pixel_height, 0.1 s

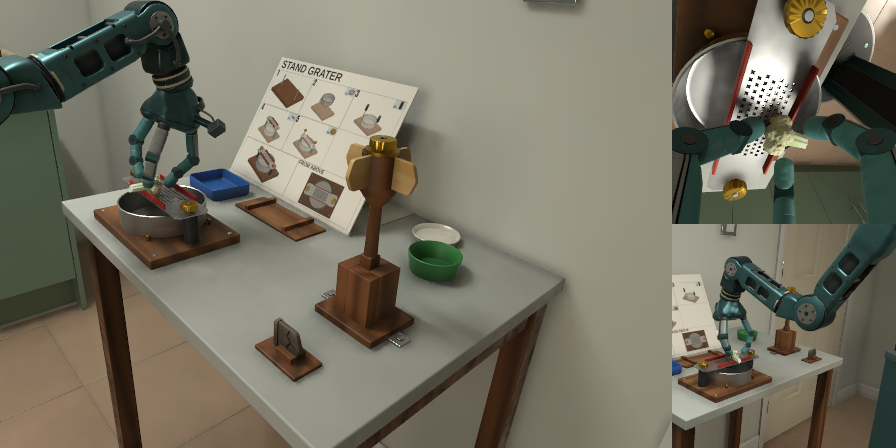R -290 303 800, -30 94 -18, -77 -35 -53, 39, tips 0 -28 152, 24 14 152, -24 14 153. Base. Camera 411, 3 42 91, 100 -7 0

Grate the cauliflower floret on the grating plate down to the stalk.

R150165128501513489492t500505500i496497500m504498500 B500500500
